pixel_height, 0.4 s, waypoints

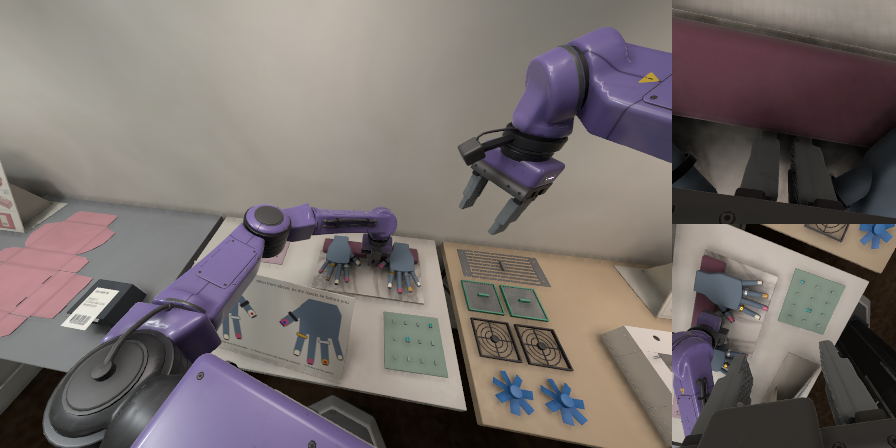R 266 282 293, 0 100 -1, 37 0 -93, 60. L 133 678 455, 0 100 0, 99 0 -15, 14. Base. Camera 705, 0 73 69, 100 0 0

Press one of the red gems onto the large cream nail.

R482213423 L372261026500500499492 B500500500
